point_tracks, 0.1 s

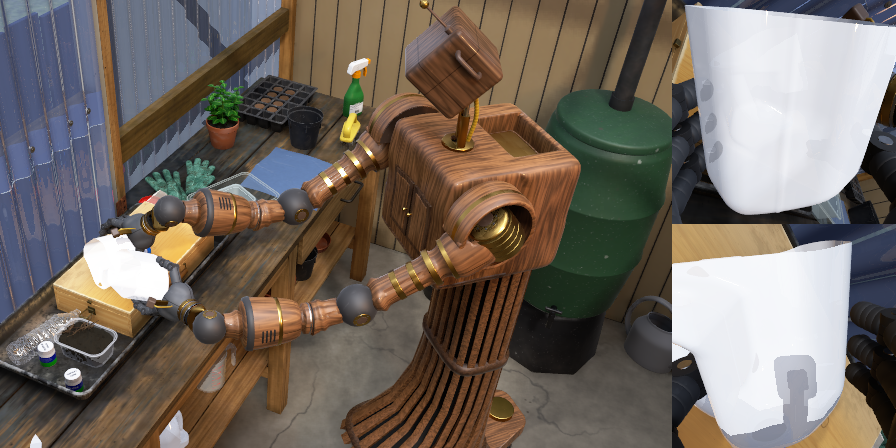R -569 61 2052, -70 40 59, -41 -90 13, 86, tips 0 -54 145, 23 50 147, 0 50 147, -23 50 147. L -445 140 1902, -69 -39 61, 41 -90 -11, 90, tips 0 55 145, 23 -53 147, 0 -53 147, -23 -50 147. Camera 1504, 8 -79 -60
0: (142.9, 228.4, 1.981)
1: (125.1, 265.0, 2.045)
2: (109.9, 228.1, 2.059)
3: (0.000, -0.054, 0.145)
4: (0.023, 0.050, 0.147)
5: (0.000, 0.050, 0.147)
6: (-0.023, 0.050, 0.147)
10: (179.9, 303.3, 1.829)
11: (160.4, 260.5, 1.896)
12: (142.9, 301.2, 1.908)
13: (0.000, 0.055, 0.145)
14: (0.023, -0.053, 0.147)
15: (0.000, -0.053, 0.147)
16: (-0.023, -0.050, 0.147)

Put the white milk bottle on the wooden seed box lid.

0: (144.3, 227.6, 1.978)
1: (126.3, 264.1, 2.042)
2: (111.3, 227.5, 2.056)
3: (0.000, -0.053, 0.146)
4: (0.023, 0.051, 0.147)
10: (179.9, 303.3, 1.829)
11: (159.2, 263.2, 1.896)
12: (144.0, 298.5, 1.907)
13: (0.000, 0.021, 0.143)
14: (0.023, -0.033, 0.147)
15: (0.000, -0.033, 0.147)
16: (-0.023, -0.031, 0.146)
